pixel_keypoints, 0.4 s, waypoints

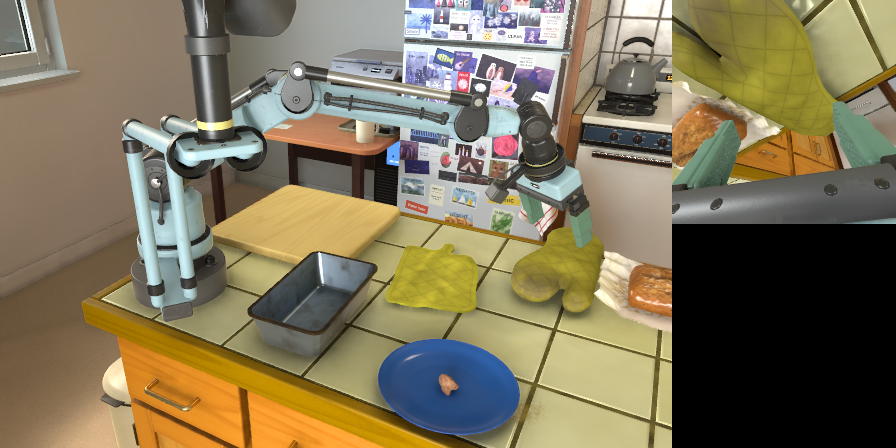R 378 2 964, 40 72 56, -46 -37 80, 94. Camera 517, -1 -90 -43

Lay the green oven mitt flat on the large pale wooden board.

R709478537748572539698532534
